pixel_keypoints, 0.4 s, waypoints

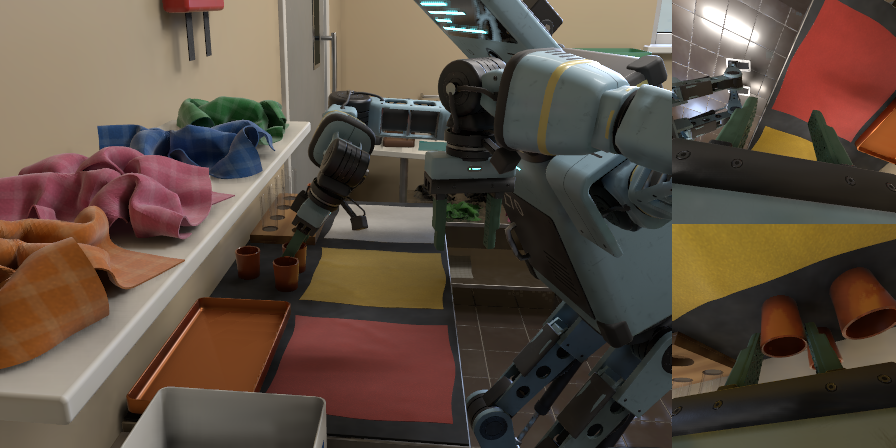R -83 50 1196, -48 77 42, -26 33 -91, 47. L 177 21 846, 1 94 33, -100 3 -7, 59. Base. Camera 498, -1 -94 -34

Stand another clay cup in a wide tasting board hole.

R485450495461515492451530497 L632396501 B500500500
